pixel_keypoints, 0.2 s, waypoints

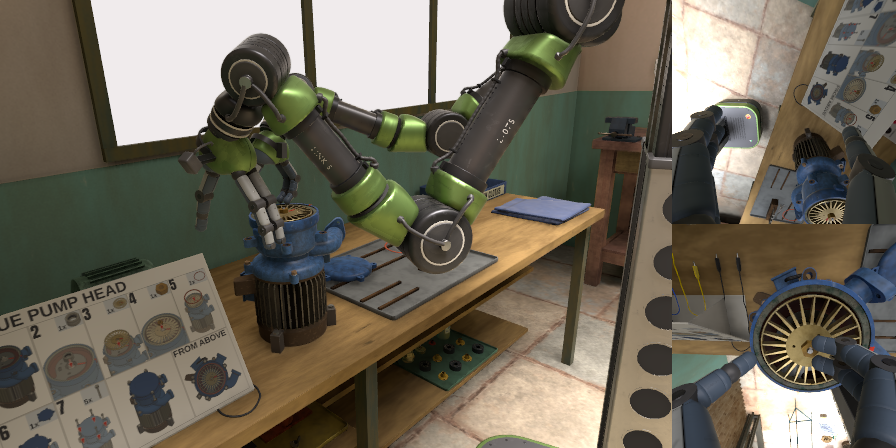R -140 -45 1033, -2 96 27, 67 -19 72, 56, tips 0 -37 136, 12 36 138, -12 36 138. L -149 7 713, 4 95 31, -84 -13 53, 126, tips 0 75 145, 12 -74 147, -12 -74 147. Base. Camera 592, -4 -95 -31

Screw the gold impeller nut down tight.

R433384499426472508445463497t500511494i500490493m500490493 L390386500366496500437517500 B500500500
